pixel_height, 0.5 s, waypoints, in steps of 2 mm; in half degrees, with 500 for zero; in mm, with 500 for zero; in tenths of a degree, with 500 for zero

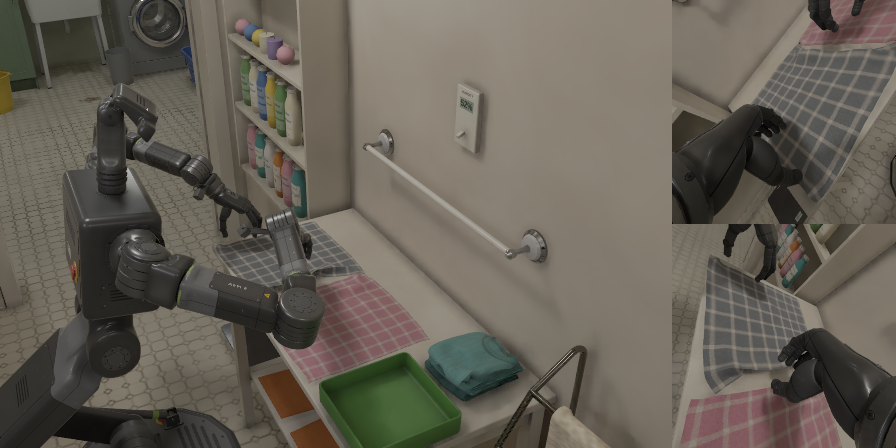R -142 1022 1534, 5 100 4, 8 -4 100, 30, tips 15 25 124, 21 69 125, 4 70 125, -12 71 122, -28 72 109. L -305 1046 1750, 1 100 -4, -100 1 -1, 70, tips 15 -3 124, 21 -88 125, 4 -89 125, -12 -89 122, -28 -91 108. Base. Camera 1841, -1 50 86, 100 2 0

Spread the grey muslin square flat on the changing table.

R313258411499537504496t500503500i500499500m500499500r500498500l500500500 L249238399496487501481t500490500i500511500m500510500r500508500l500511501 B500500500
